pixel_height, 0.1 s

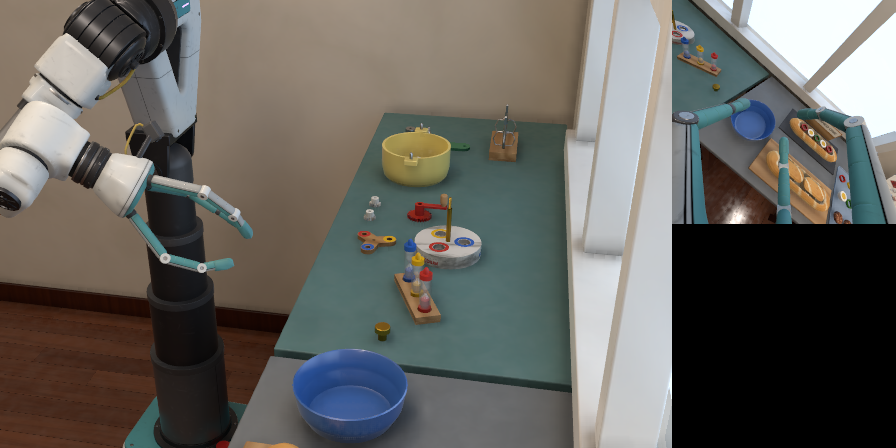R -145 588 1061, 84 54 -1, 3 -7 -100, 68, tips 0 -63 199, 25 14 200, -25 14 200. Base. Camera 927, 0 47 88, 100 1 0

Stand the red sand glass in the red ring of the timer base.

R234242338500500500499t500500500i500500500m500500500 B499502500
